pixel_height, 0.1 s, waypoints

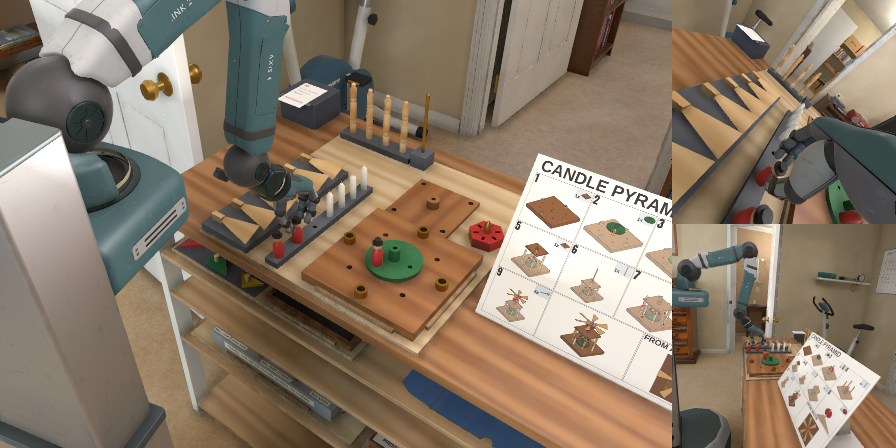R -83 771 959, 3 100 3, 64 -4 77, 28, tips 16 26 124, 24 68 125, 6 68 125. Base. Camera 843, 0 63 78, 100 1 0

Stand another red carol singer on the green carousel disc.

R295221072500500500498t500503500i500497500m500498500 B500500500
